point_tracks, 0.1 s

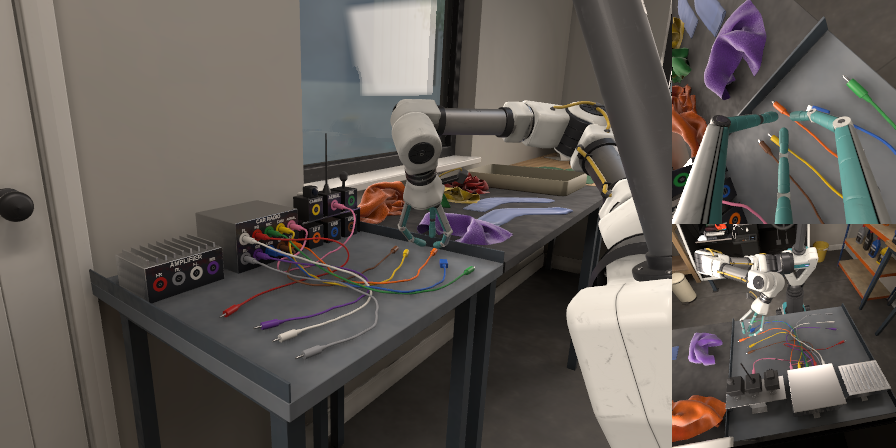R 216 36 1044, 24 64 73, -33 76 -56, 21, tips 0 -17 199, 15 9 200, -15 8 200. Base. Camera 357, 0 -97 -26
0: (424.7, 203.3, 0.957)
1: (431.7, 231.8, 1.056)
2: (427.8, 245.9, 1.032)
3: (0.000, -0.017, 0.199)
4: (0.015, 0.009, 0.200)
5: (-0.015, 0.008, 0.200)
base: (0.000, 0.000, 0.000)

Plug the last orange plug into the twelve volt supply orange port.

0: (425.6, 203.1, 0.969)
1: (432.8, 231.3, 1.068)
2: (428.9, 245.3, 1.045)
4: (0.014, 0.009, 0.200)
5: (-0.014, 0.009, 0.200)
